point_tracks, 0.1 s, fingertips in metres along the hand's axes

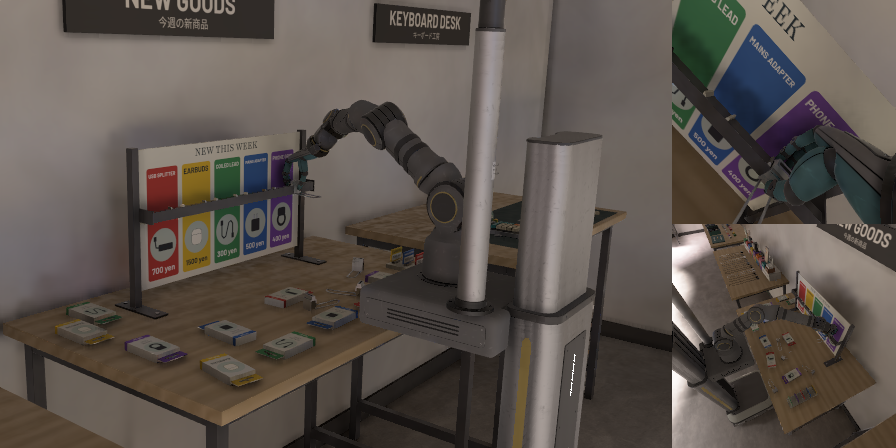R -114 -106 2172, -13 96 26, -82 -25 52, 22, tips 12 22 105, 18 56 105, 3 57 105. Base. Camera 622, 3 -97 -22
0: (298.3, 140.8, 2.141)
1: (299.4, 185.8, 2.162)
2: (287.3, 182.3, 2.183)
3 thumb: (0.012, 0.022, 0.105)
4 index: (0.018, 0.056, 0.105)
5 middle: (0.003, 0.057, 0.105)
base: (0.000, 0.000, 0.000)

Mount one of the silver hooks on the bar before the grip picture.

0: (304.0, 132.1, 2.125)
1: (305.0, 177.5, 2.146)
2: (292.8, 174.1, 2.167)
5 middle: (0.004, 0.056, 0.105)
